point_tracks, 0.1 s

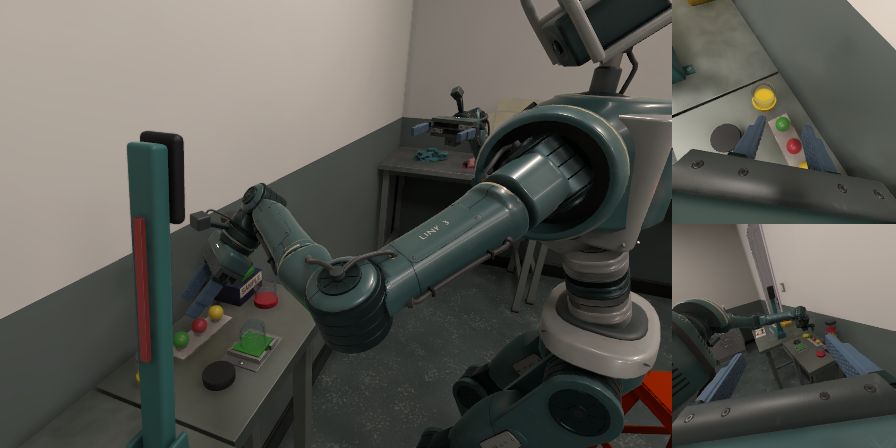R 243 -217 918, -66 33 -68, -75 -26 60, 110. L -249 134 661, -60 80 -1, -47 -34 81, 50. Base. Camera 1301, 4 -92 -38
0: (457.6, 125.2, 1.000)
1: (461.6, 136.3, 0.879)
2: (412.1, 129.9, 0.957)
10: (232.8, 244.9, 0.662)
11: (188.0, 290.6, 0.690)
12: (194.7, 311.1, 0.633)
base: (0.000, 0.000, 0.000)

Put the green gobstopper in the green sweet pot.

0: (457.6, 125.1, 1.000)
1: (461.7, 136.2, 0.879)
2: (412.2, 129.7, 0.957)
10: (225.5, 256.3, 0.673)
11: (178.2, 301.7, 0.691)
12: (187.5, 322.4, 0.637)
